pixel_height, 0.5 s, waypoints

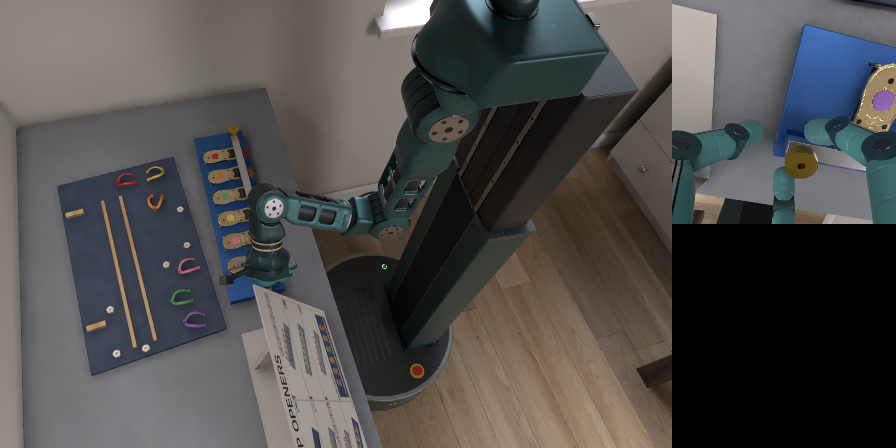R -58 1073 445, 0 100 0, 0 0 100, 41, tips 0 -28 152, 24 14 152, -26 15 153. Base. Camera 1135, 7 87 49, 100 -9 0

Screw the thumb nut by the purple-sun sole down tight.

R251280063500500501498t500500500i500500500m503498500 B500500500
